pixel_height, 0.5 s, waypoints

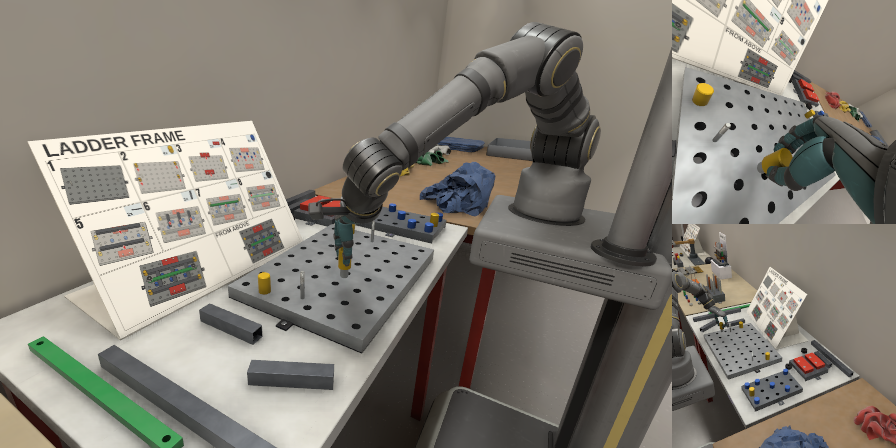R 25 296 588, 0 100 1, -15 -1 99, 17, tips 12 24 104, 20 54 105, 6 54 105. Base. Camera 388, 1 37 93, 100 -3 0

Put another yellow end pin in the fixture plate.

R330289056499489501486t502514495i499493498m500492497 B500499500
